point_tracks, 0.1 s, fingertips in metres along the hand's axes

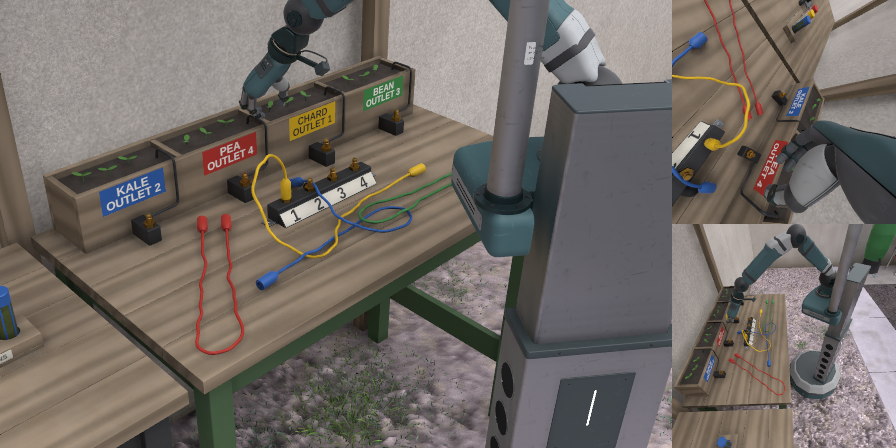R -135 -240 1674, 10 43 90, -90 42 -10, 31, tips 15 24 124, 21 70 125, 4 70 125. Base. Camera 1783, 1 -85 -53
0: (258.7, 71.3, 1.567)
1: (280.6, 101.2, 1.677)
2: (257.9, 111.2, 1.672)
3 thumb: (0.015, 0.024, 0.124)
4 index: (0.021, 0.070, 0.125)
5 middle: (0.004, 0.070, 0.125)
base: (0.000, 0.000, 0.000)

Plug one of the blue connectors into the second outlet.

0: (258.0, 72.0, 1.569)
1: (280.2, 101.6, 1.679)
2: (257.6, 111.8, 1.674)
5 middle: (0.004, 0.070, 0.126)
